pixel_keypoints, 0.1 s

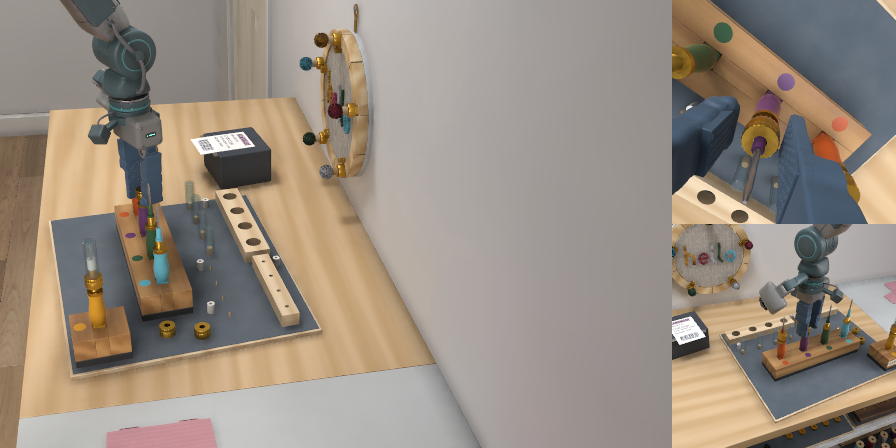R -334 -56 1436, -3 86 51, -66 -40 63, 34. Base. Camera 822, 4 -86 -51

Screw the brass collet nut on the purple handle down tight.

R294354496314456503286446489 B500500500
